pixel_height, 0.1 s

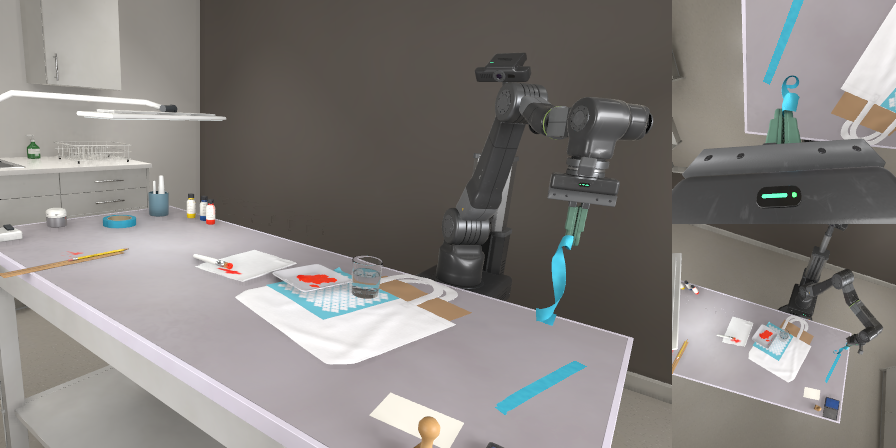R 469 197 842, 0 100 0, -92 0 40, 2. Camera 450, 2 23 97, 100 -7 0

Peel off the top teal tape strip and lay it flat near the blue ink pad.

R571248233500494500498
